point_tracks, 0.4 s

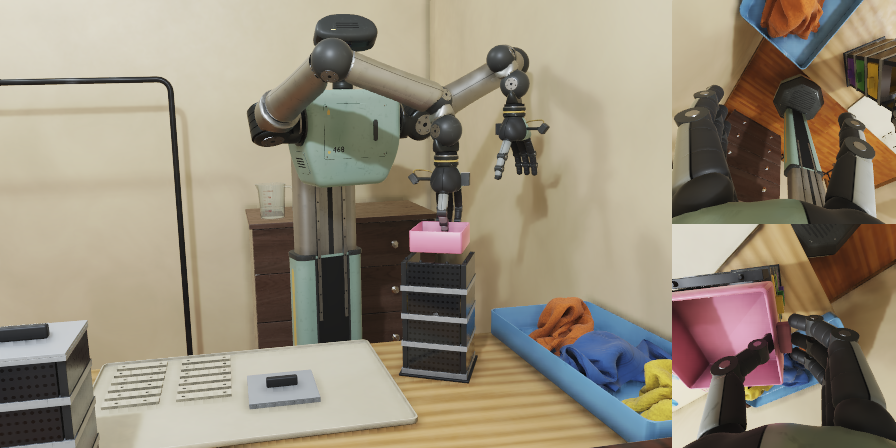R 274 4 1548, 3 99 16, 36 -16 92, 13, tips 0 -16 144, 23 14 146, 0 15 146, -23 14 146. L 485 -143 1705, 3 99 17, -72 14 -68, 126, tips 0 76 145, 23 -74 147, 0 -74 147, -23 -74 147. Base. Camera 607, -3 -99 -17
0: (445.2, 176.3, 1.529)
1: (443.8, 225.6, 1.533)
2: (446.5, 223.5, 1.564)
3: (0.000, -0.016, 0.144)
4: (0.023, 0.014, 0.146)
5: (0.000, 0.015, 0.146)
6: (-0.023, 0.014, 0.146)
10: (513.0, 126.2, 1.685)
11: (497.8, 172.8, 1.655)
12: (525.8, 168.6, 1.755)
13: (0.000, 0.076, 0.145)
14: (0.023, -0.074, 0.147)
15: (0.000, -0.074, 0.147)
16: (-0.023, -0.074, 0.147)
base: (0.000, 0.000, 0.000)

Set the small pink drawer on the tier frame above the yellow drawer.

0: (445.8, 181.8, 1.532)
1: (444.8, 230.6, 1.540)
2: (446.4, 229.4, 1.559)
3: (0.000, 0.007, 0.132)
4: (0.023, 0.003, 0.142)
5: (0.000, 0.002, 0.141)
6: (-0.023, 0.004, 0.142)
10: (513.0, 126.3, 1.685)
11: (497.9, 172.9, 1.655)
12: (525.8, 168.5, 1.755)
